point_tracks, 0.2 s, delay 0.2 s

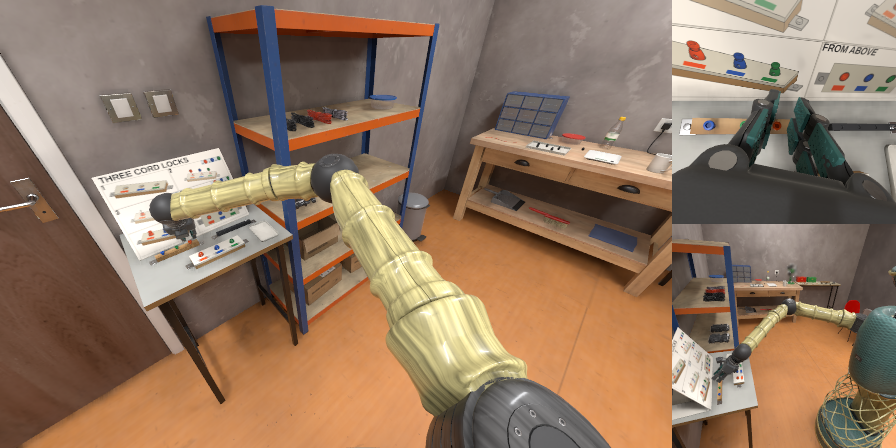R -537 30 913, -31 31 90, 88 -27 39, 22. Camera 607, 0 -82 -57
0: (177.5, 220.6, 0.805)
1: (179.4, 233.0, 0.905)
2: (192.4, 229.7, 0.921)

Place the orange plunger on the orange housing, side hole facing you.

0: (178.1, 222.5, 0.811)
1: (180.0, 234.6, 0.911)
2: (192.8, 231.2, 0.928)
